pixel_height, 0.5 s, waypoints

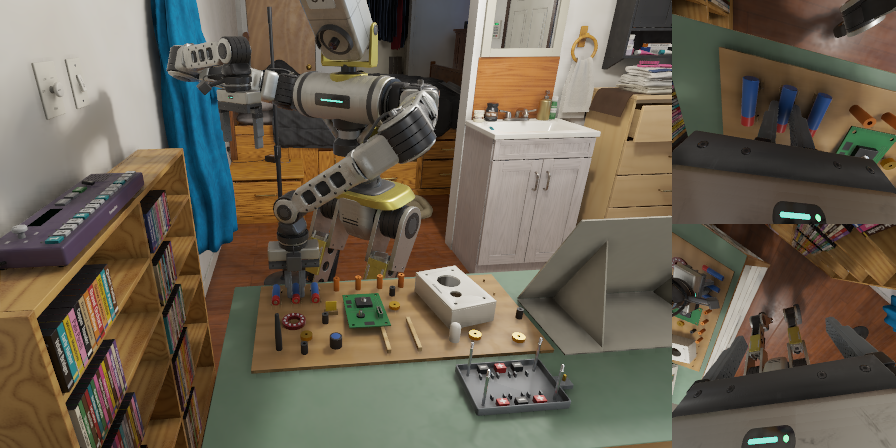R -235 242 1084, 0 100 0, -78 0 63, 110. L -96 545 861, 0 100 0, 100 0 10, 17. Base. Camera 569, 0 40 92, 100 0 0

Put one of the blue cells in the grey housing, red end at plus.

R242139327 L316278079500453500494 B500500500
